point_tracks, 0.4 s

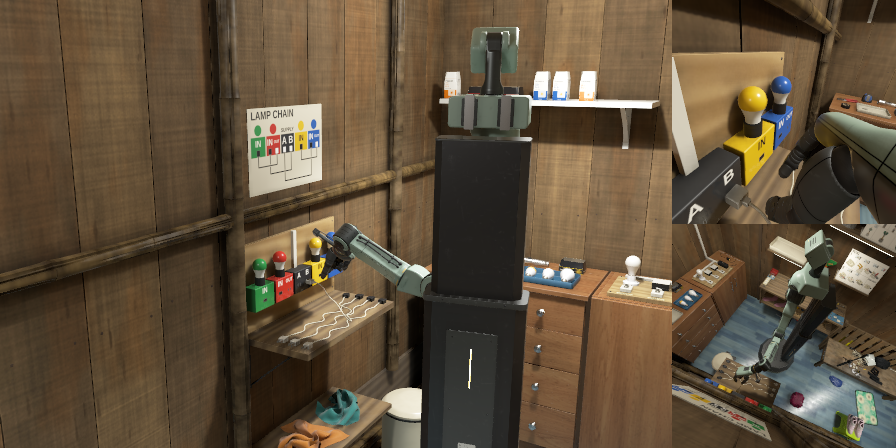R -31 167 2337, -43 77 48, 40 -32 86, 14, tips 19 32 149, 20 80 150, 8 52 89, -13 48 79. Base. Camera 843, 0 -97 -22
0: (340.9, 245.0, 2.279)
1: (324.2, 272.4, 2.322)
2: (328.2, 268.7, 2.352)
3: (0.019, 0.032, 0.149)
4: (0.020, 0.080, 0.150)
5: (0.008, 0.052, 0.089)
6: (-0.013, 0.048, 0.079)
base: (0.000, 0.000, 0.000)

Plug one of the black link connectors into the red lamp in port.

0: (346.0, 241.1, 2.295)
1: (334.5, 270.9, 2.338)
2: (336.1, 265.9, 2.368)
3: (0.020, 0.033, 0.149)
4: (0.020, 0.081, 0.150)
